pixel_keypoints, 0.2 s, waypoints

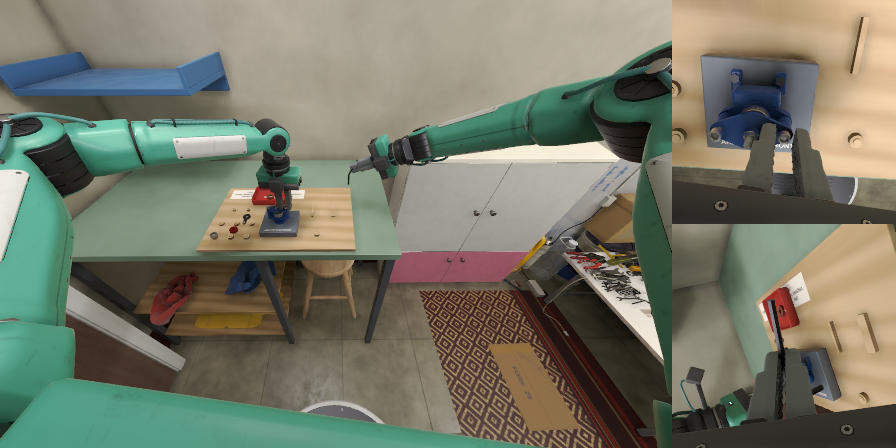R 59 -175 694, -82 15 56, 47 74 49, 4. L -154 -58 681, 0 72 70, 100 7 -7, 15. Camera 536, 0 -72 -70

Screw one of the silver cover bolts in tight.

R555396501517411504519417497 L442418500454468510443473491
